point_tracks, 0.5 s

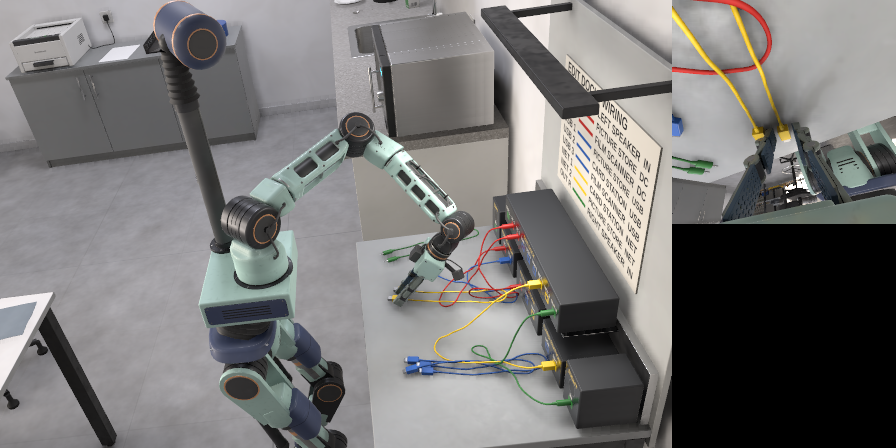R 181 194 1716, -43 67 60, -22 57 -79, 30. Base. Camera 1160, -13 -82 -55
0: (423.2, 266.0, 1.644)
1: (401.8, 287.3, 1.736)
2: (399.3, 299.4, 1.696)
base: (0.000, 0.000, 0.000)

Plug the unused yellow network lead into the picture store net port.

0: (423.3, 267.0, 1.645)
1: (401.4, 291.8, 1.726)
2: (400.3, 296.7, 1.710)
